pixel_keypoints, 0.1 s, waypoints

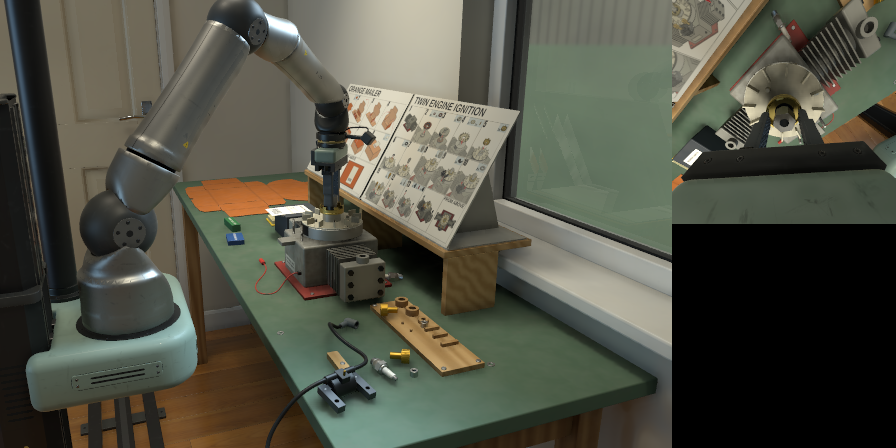R -10 -59 1407, 0 96 29, -27 28 -92, 40. Base. Camera 539, 0 -96 -29

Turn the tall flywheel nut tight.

R495383500489456499500465501 B500500500
